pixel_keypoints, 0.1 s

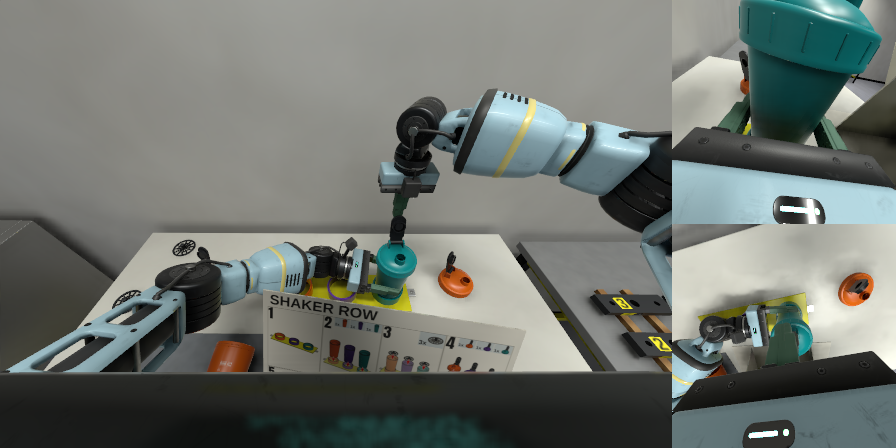R 148 -29 537, -1 71 71, 100 0 1, 0. L 158 145 607, 98 19 -6, -18 70 -69, 75. Base. Camera 616, 0 -71 -71

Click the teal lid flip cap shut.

R575425460556491467568491467 L513564500557597512557562489 B500500500
